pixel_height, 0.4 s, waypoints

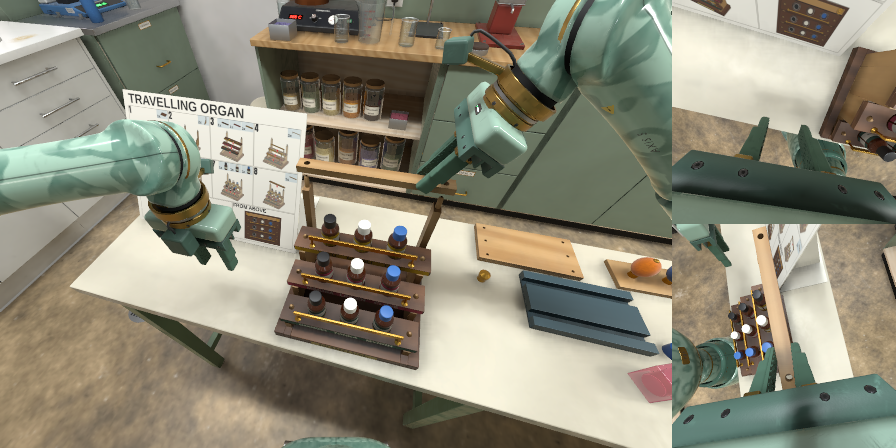R 132 252 300, -46 88 11, 23 0 97, 21. L -203 389 248, 0 100 -1, 97 0 -23, 41. Base. Head 0 50. Camera 519, 0 77 64, 100 0 0

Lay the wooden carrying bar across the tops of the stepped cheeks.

R425183260500500500479 L217258130 B500500500
